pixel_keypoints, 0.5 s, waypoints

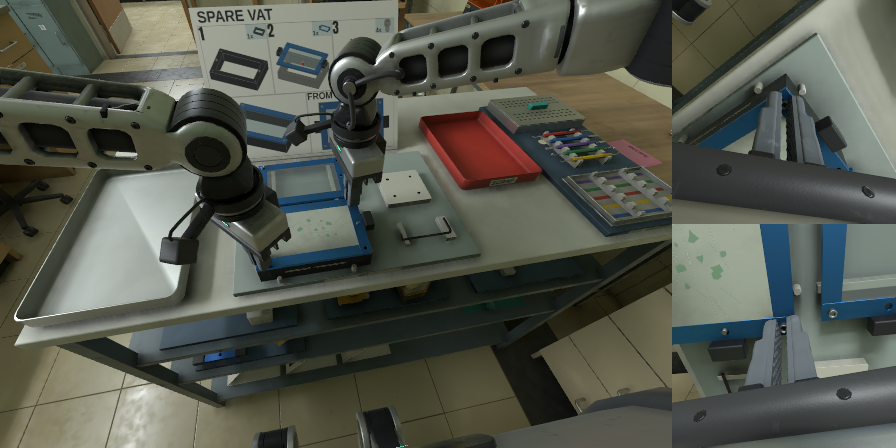R 29 -50 495, 1 64 77, -30 -73 61, 7. L -112 52 411, 1 64 77, -79 -47 40, 7. Base. Head -10 50. Camera 412, 0 -64 -77

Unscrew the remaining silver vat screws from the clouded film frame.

R518369499520458515508458483 L402467498417555478430546519 B500500500
